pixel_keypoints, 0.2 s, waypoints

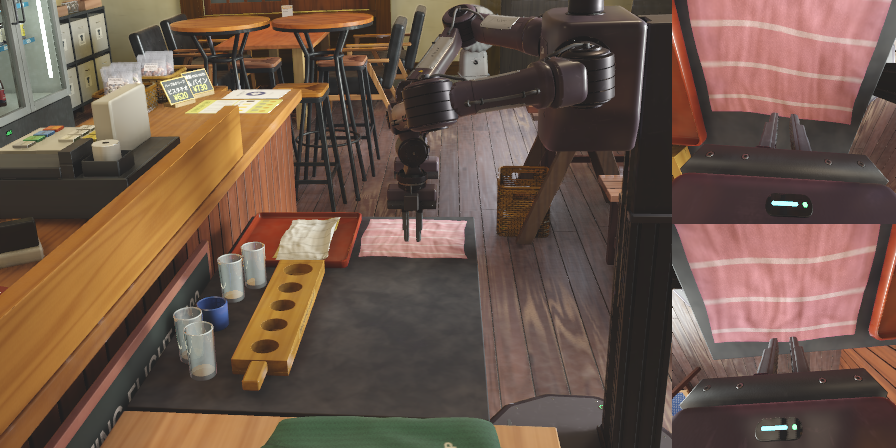R 209 -52 2067, 5 94 35, -99 -1 15, 16. L 178 27 1862, 5 93 36, 99 1 -15, 16. Base. Camera 744, -5 -93 -35

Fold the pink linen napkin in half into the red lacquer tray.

R579404501 L575446501583519501567518501 B500500500
